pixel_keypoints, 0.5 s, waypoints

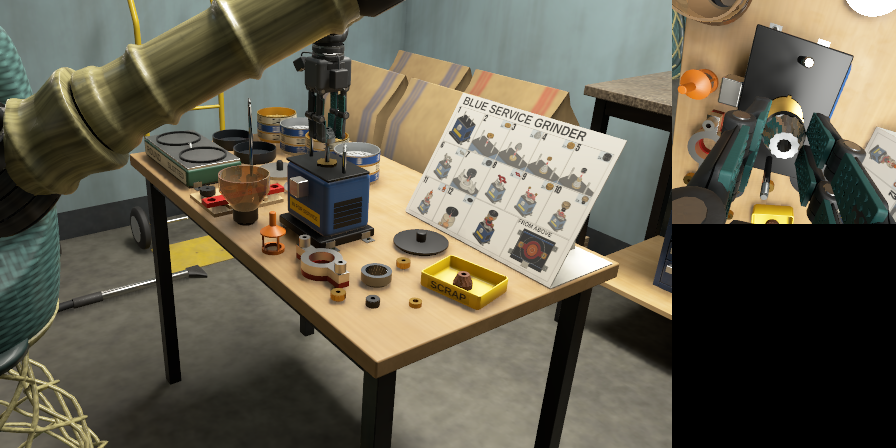R -19 -194 1359, -2 91 41, 83 -22 52, 33. Base. Camera 611, 2 -91 -41

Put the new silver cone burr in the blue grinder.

R491275501480364502500360500 B500500500
